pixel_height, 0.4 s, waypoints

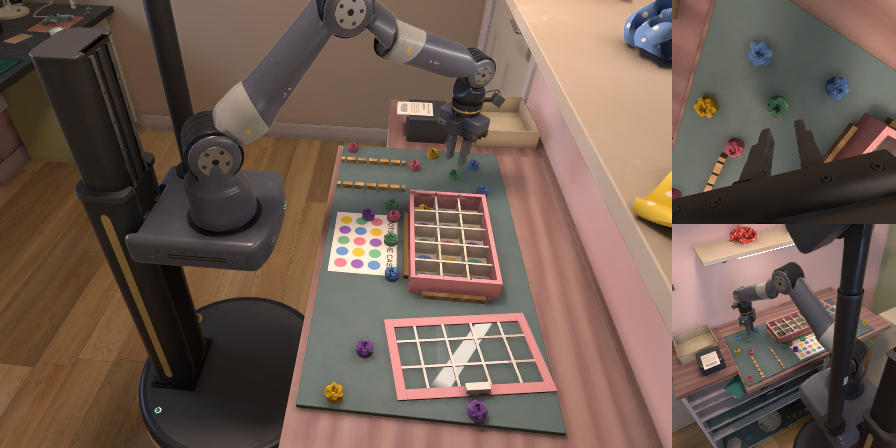R 296 651 992, -1 100 -1, 63 0 -78, 27. Base. Camera 734, 0 66 75, 100 0 0

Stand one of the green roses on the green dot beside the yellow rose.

R456159063501500499500 B500500500
